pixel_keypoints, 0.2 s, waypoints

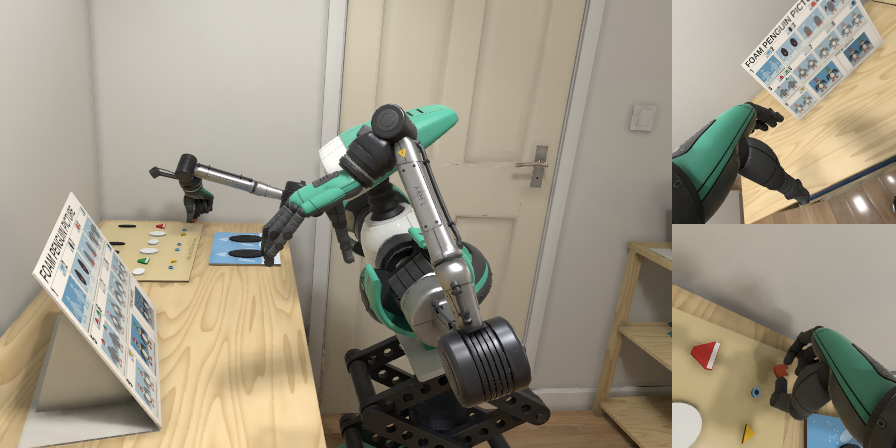R -441 -6 1740, -6 95 30, 10 -29 95, 9, tips 18 30 107, 18 64 108, 6 44 67, -10 41 60, -21 40 54. L -39 46 826, -8 95 29, 99 3 15, 96, tips 15 12 123, 21 -106 124, 4 -106 125, -13 -107 122, -28 -104 102. Base. Camera 561, 7 -95 -29

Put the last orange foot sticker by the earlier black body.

R387441465388500468387498463t500503499i500497499m500500500r500500500l501499501 L477425500511545500434543500 B500500500
